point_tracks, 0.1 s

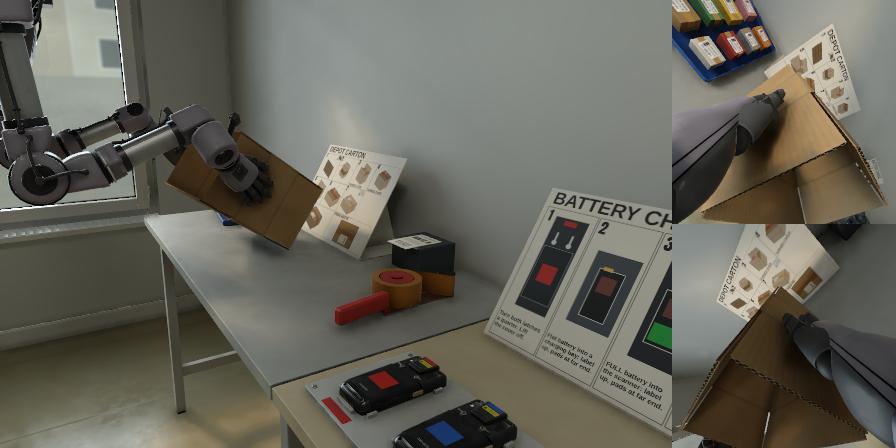R -257 -143 1206, -47 -13 87, 71 53 46, 32, tips 55 104 74, 31 144 92, 5 157 97, -20 146 95, -44 122 85. L -379 -188 1368, 69 30 -66, -51 -46 -73, 30, tips 55 -104 74, 30 -142 98, 5 -155 100, -20 -145 97, -44 -123 85. Base. Camera 434, 1 -96 -26
0: (247.7, 167.4, 1.101)
1: (224.6, 160.1, 1.194)
2: (241.3, 172.3, 1.218)
3: (0.055, 0.104, 0.074)
4: (0.031, 0.144, 0.092)
5: (0.005, 0.157, 0.097)
6: (-0.020, 0.146, 0.095)
7: (-0.044, 0.122, 0.085)
10: (182.3, 148.9, 1.448)
11: (196.1, 152.3, 1.350)
12: (208.4, 162.0, 1.387)
13: (0.055, -0.104, 0.074)
14: (0.030, -0.142, 0.098)
15: (0.005, -0.155, 0.100)
16: (-0.020, -0.145, 0.097)
17: (-0.044, -0.123, 0.085)
base: (0.000, 0.000, 0.000)

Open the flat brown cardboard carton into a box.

0: (258.1, 157.2, 1.110)
1: (233.9, 151.6, 1.201)
2: (243.9, 162.2, 1.219)
3: (0.056, 0.103, 0.074)
4: (0.031, 0.143, 0.094)
5: (0.005, 0.148, 0.107)
6: (-0.020, 0.142, 0.099)
7: (-0.045, 0.122, 0.086)
10: (186.6, 141.8, 1.442)
11: (202.9, 145.3, 1.350)
12: (210.1, 153.7, 1.373)
14: (0.030, -0.139, 0.101)
15: (0.005, -0.146, 0.109)
16: (-0.019, -0.141, 0.102)
